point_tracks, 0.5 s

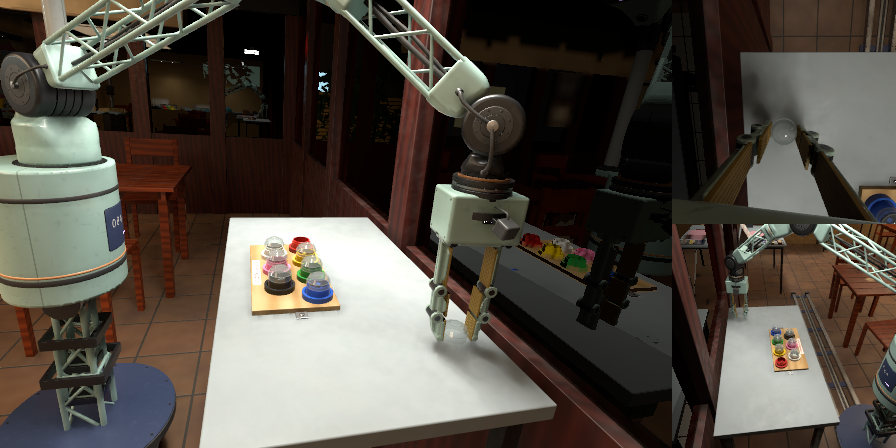R 210 175 648, -6 95 31, -99 -3 -10, 48. Base. Camera 385, 7 -95 -31
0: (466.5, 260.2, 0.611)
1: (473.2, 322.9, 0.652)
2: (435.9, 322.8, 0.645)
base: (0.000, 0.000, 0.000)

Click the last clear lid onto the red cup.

0: (426.5, 219.1, 0.663)
1: (432.2, 279.6, 0.703)
2: (402.2, 278.9, 0.697)
